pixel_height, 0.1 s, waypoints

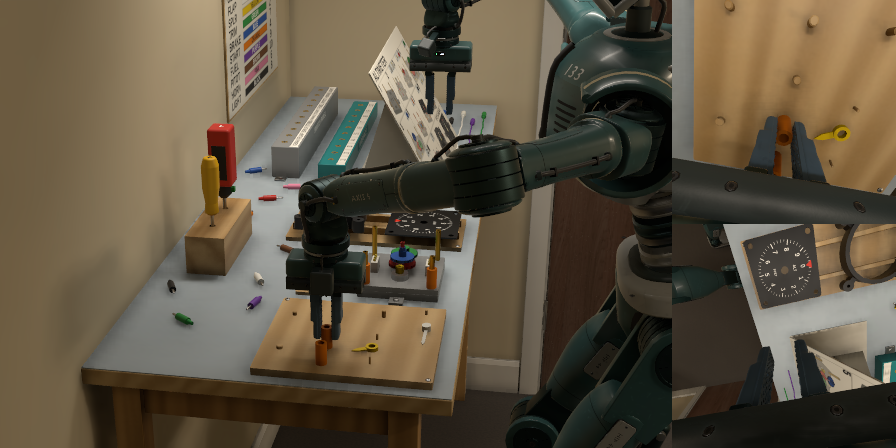R 190 594 2005, 1 100 1, -99 1 17, 24. L -18 781 1479, 0 100 0, 99 0 -16, 16. Base. Camera 809, 0 38 92, 100 1 0

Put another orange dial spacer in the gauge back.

R439106215500499500500 L327320041500501499492 B500500500
